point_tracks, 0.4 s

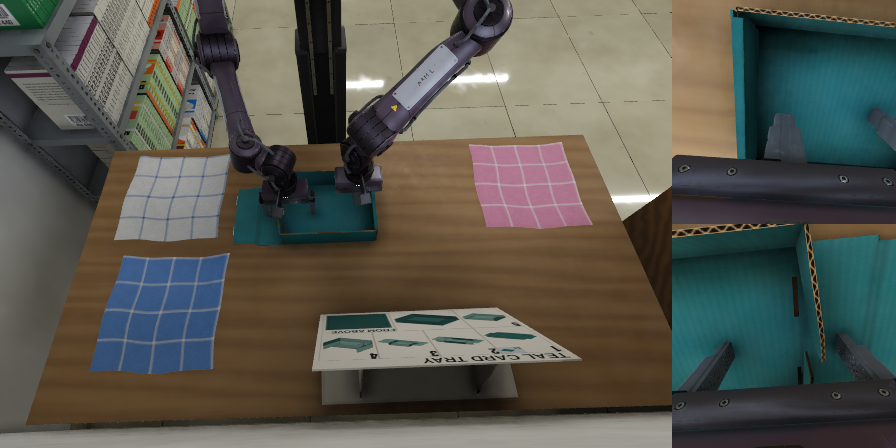R -123 -36 991, 2 47 88, -100 4 0, 110. L 57 -62 955, 3 47 88, -100 4 1, 0. Base. Camera 871, -2 -47 -88
0: (283.3, 185.3, 0.885)
1: (313.5, 209.0, 0.991)
2: (266.0, 210.9, 0.991)
10: (357.7, 172.2, 0.849)
11: (352.7, 199.6, 0.955)
12: (360.3, 199.2, 0.955)
base: (0.000, 0.000, 0.000)

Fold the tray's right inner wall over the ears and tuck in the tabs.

0: (283.3, 186.6, 0.893)
1: (313.4, 209.7, 0.999)
2: (266.2, 211.7, 0.999)
10: (356.9, 180.8, 0.880)
11: (352.1, 206.5, 0.985)
12: (359.5, 206.1, 0.985)
